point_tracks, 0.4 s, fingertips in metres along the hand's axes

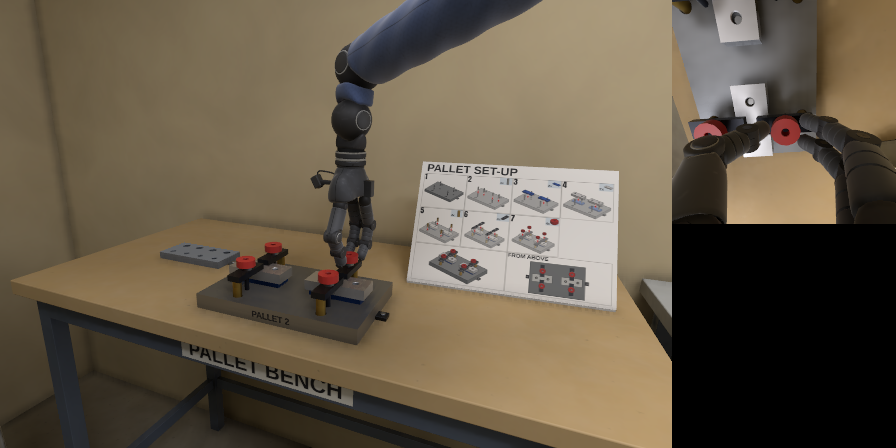R 25 59 839, -2 97 26, 51 -21 83, 38, tips 0 -30 176, 15 30 178, -15 30 178. Base. Camera 1239, 1 -97 -26
0: (348.8, 194.0, 0.808)
1: (340.2, 255.7, 0.815)
2: (354.0, 248.1, 0.863)
3 thumb: (0.000, -0.030, 0.176)
4 index: (0.015, 0.030, 0.178)
5 middle: (-0.015, 0.030, 0.178)
base: (0.000, 0.000, 0.000)

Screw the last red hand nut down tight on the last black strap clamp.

0: (349.4, 194.1, 0.807)
1: (352.2, 256.7, 0.811)
2: (344.4, 247.4, 0.866)
3 thumb: (0.000, -0.031, 0.176)
